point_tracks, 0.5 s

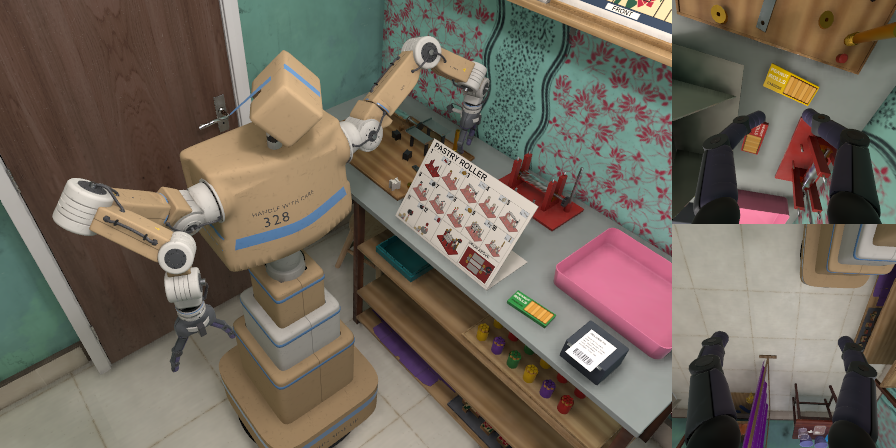R -308 293 1312, 1 72 69, 80 -42 42, 126, tips 0 -74 146, 0 74 147. L 449 -271 1953, 2 72 69, 56 -58 59, 43, tips 0 30 146, 0 -30 146. Base. Camera 1345, -2 -72 -69
0: (193.4, 317.7, 1.228)
1: (174.2, 365.3, 1.281)
2: (230.7, 332.9, 1.342)
3: (0.000, -0.074, 0.146)
4: (0.000, 0.074, 0.147)
10: (469.4, 115.5, 1.870)
11: (468.1, 140.4, 1.972)
12: (460.3, 149.5, 1.935)
13: (0.000, 0.030, 0.146)
14: (0.000, -0.030, 0.146)
base: (0.000, 0.000, 0.000)

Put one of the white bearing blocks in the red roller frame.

0: (192.6, 317.5, 1.229)
1: (173.6, 365.1, 1.281)
2: (230.0, 332.7, 1.343)
10: (468.9, 115.1, 1.869)
11: (467.7, 140.0, 1.971)
12: (459.9, 149.1, 1.934)
base: (-0.109, -0.053, -0.002)
